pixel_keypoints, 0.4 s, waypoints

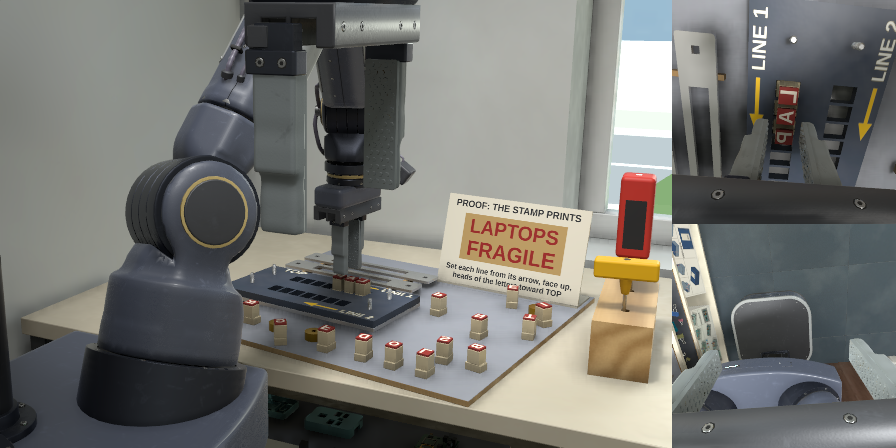R 1 -20 457, -1 97 24, -43 21 -88, 110. L 17 57 1276, -1 97 24, -55 19 -81, 27. Base. Camera 427, 1 -97 -24

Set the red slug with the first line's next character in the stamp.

R505113498548414499443479498 L614441432605575431616562435
